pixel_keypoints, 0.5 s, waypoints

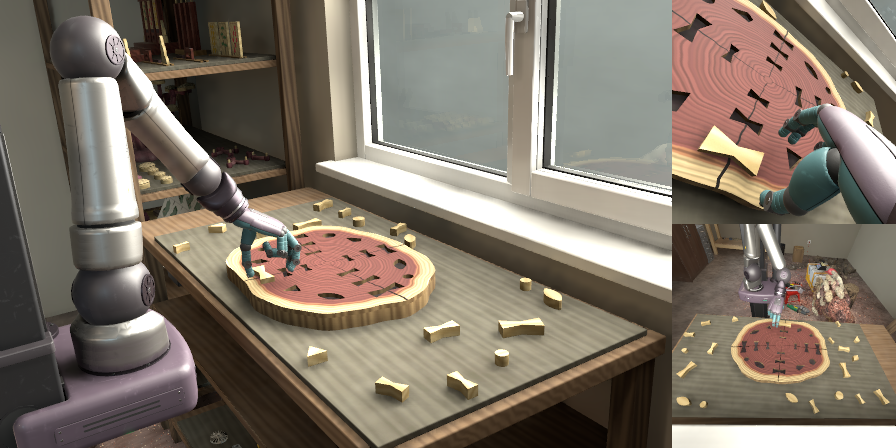R -133 87 1345, 8 96 25, 95 -16 28, 67, tips 15 7 125, 24 89 126, 6 88 126, -10 40 66, -21 39 59. Base. Camera 582, -6 -95 -31

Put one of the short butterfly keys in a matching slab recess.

R517493420498584440541585409t500500500i499498500m500499500r500500499l501500499 B500500500
